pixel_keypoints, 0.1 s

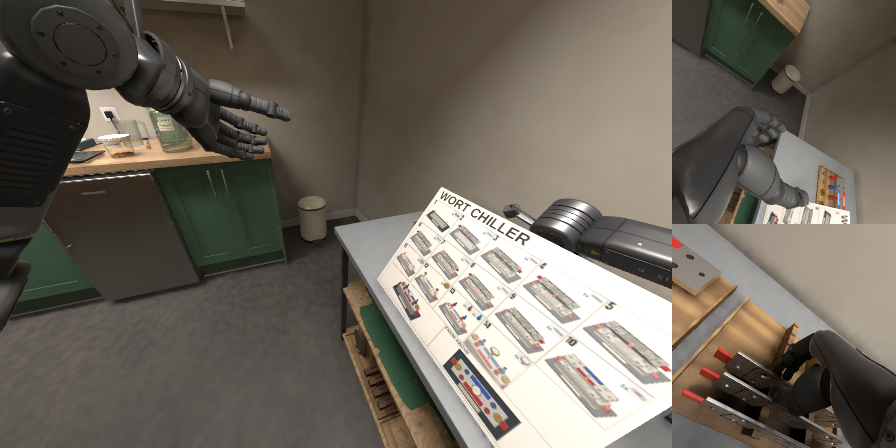R 489 145 525, 0 85 52, 96 -15 24, 13, tips 15 33 124, 24 61 125, 6 61 125, -10 40 66, -22 39 60. L -107 -159 362, 80 4 60, 60 3 -80, 84, tips 15 3 124, 21 -96 125, 4 -96 125, -13 -97 122, -28 -98 106. Base. Head 1 18. Camera 476, 0 -85 -53

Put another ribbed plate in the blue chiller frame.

R734529500702593502710589498t500504500i500495500m500496500r500500500l500500500 L344310501446336507424366496t500499500i500500500m500501500r500500500l500500500 B500500500
